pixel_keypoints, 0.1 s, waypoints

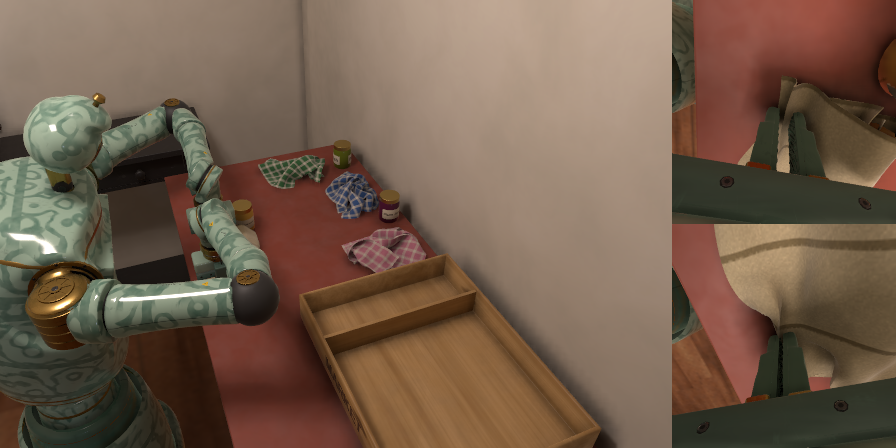R -256 158 1280, 2 80 60, 93 -23 28, 2. L -305 60 1413, 1 80 60, 94 -21 28, 11. Base. Camera 906, -1 -80 -60

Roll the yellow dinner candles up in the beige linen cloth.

R382542501384603500396598501 L374477502386532500377537502 B500500500
